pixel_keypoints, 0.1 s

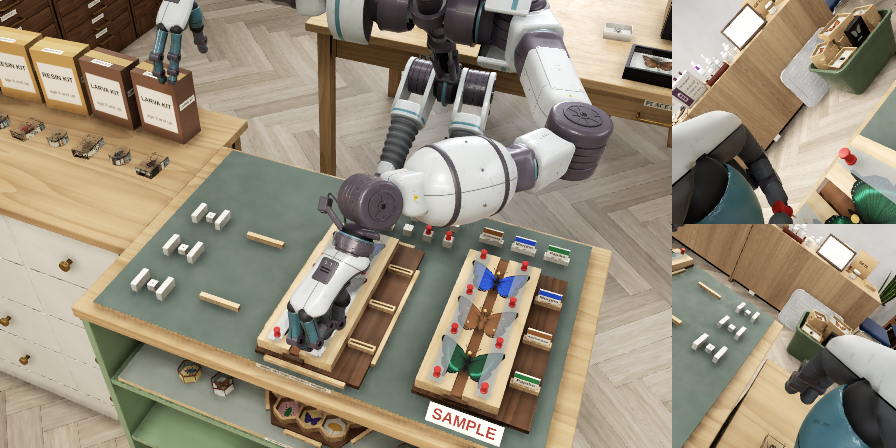R -327 -356 1521, 0 74 67, -38 62 -69, 119, tips 21 -14 152, 30 130 154, 6 130 155. L -24 196 1150, 7 85 53, 66 -44 61, 0, tips 24 -44 133, 27 -70 135, 9 -56 79. Base. Camera 988, 0 -74 -67

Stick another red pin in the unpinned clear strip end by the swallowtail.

R342178500t500500500i500500500 L478592504490673504480684502t501495498i501504498m500500500 B500500500
